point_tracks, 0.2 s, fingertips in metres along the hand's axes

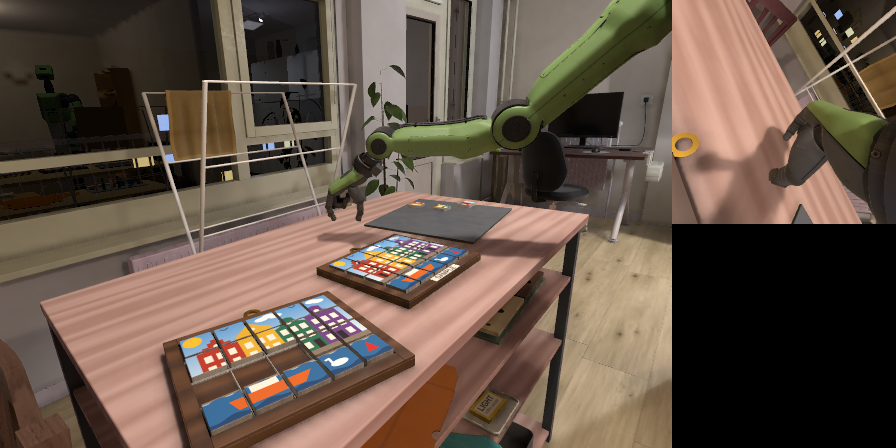R 26 -20 1003, 11 86 49, -97 -2 25, 34, tips 15 13 124, 15 80 125, 6 44 74, -10 40 66. Base. Camera 335, -5 -96 -29
0: (340.2, 173.8, 0.944)
1: (354.6, 215.8, 0.996)
2: (335.0, 215.4, 1.009)
3 thumb: (0.015, 0.013, 0.124)
4 index: (0.015, 0.080, 0.125)
5 middle: (0.006, 0.044, 0.074)
6 ring: (-0.010, 0.040, 0.066)
base: (0.000, 0.000, 0.000)

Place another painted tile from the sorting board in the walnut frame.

0: (340.4, 173.6, 0.944)
1: (354.7, 215.6, 0.996)
2: (335.0, 215.3, 1.009)
5 middle: (0.007, 0.044, 0.074)
6 ring: (-0.010, 0.040, 0.065)
base: (0.000, 0.000, -0.124)
